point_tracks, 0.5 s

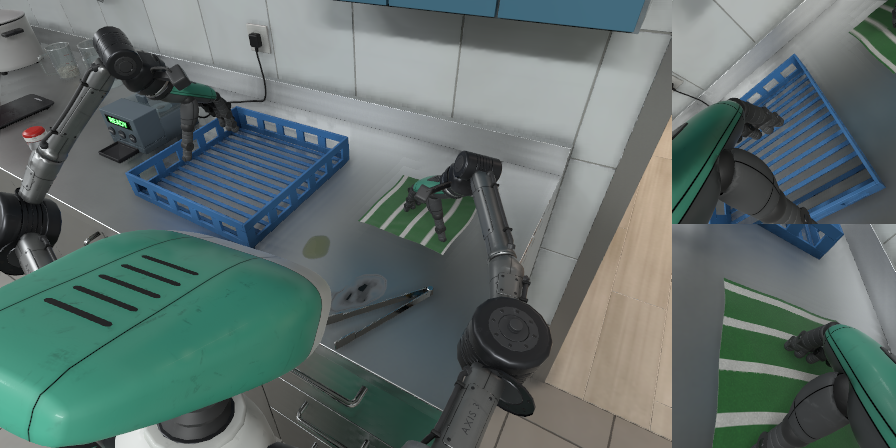R 194 -7 961, 6 74 67, -48 -57 67, 96, tips 15 -12 123, 21 106 124, 4 106 125, -13 107 122, -28 104 102. L -236 -158 825, 7 75 66, -55 58 -60, 96, tips 15 12 123, 21 -106 124, 4 -106 125, -13 -107 122, -28 -104 102. Camera 652, -7 -75 -66
0: (428.4, 175.2, 0.880)
1: (440.9, 235.2, 0.922)
2: (408.2, 205.3, 0.999)
3: (0.015, -0.012, 0.123)
4: (0.021, 0.106, 0.124)
5: (0.004, 0.106, 0.125)
6: (-0.013, 0.107, 0.122)
7: (-0.028, 0.104, 0.102)
10: (191.6, 76.8, 0.746)
11: (186.3, 153.6, 0.790)
12: (231.1, 125.1, 0.860)
13: (0.015, 0.012, 0.123)
14: (0.021, -0.106, 0.124)
15: (0.004, -0.106, 0.125)
16: (-0.013, -0.107, 0.122)
17: (-0.028, -0.104, 0.102)

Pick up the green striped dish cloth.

0: (422.1, 176.4, 0.883)
1: (434.8, 236.2, 0.925)
2: (402.6, 206.3, 1.002)
10: (191.9, 76.9, 0.747)
11: (186.5, 153.6, 0.791)
12: (231.3, 125.1, 0.860)
